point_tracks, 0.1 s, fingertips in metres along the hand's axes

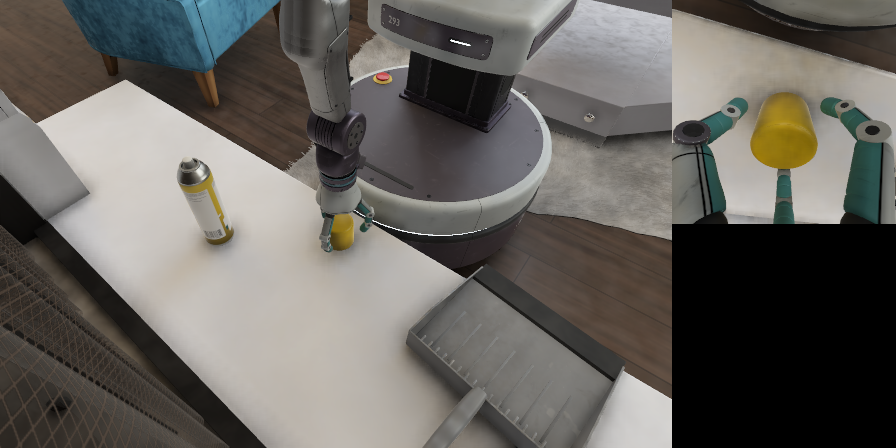R 6 9 728, 2 63 77, 56 63 -53, 76, tips 0 -44 123, 39 22 123, -39 22 123. Camera 597, -4 -63 -77
0: (337.0, 181.5, 0.635)
1: (324.1, 211.7, 0.754)
2: (353.4, 244.6, 0.703)
3 thumb: (0.000, -0.044, 0.123)
4 index: (0.039, 0.022, 0.123)
5 middle: (-0.039, 0.022, 0.123)

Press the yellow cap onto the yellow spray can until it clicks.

0: (337.0, 181.2, 0.635)
1: (325.3, 212.9, 0.752)
2: (352.1, 242.9, 0.705)
3 thumb: (0.000, -0.038, 0.123)
4 index: (0.034, 0.019, 0.123)
5 middle: (-0.034, 0.019, 0.123)
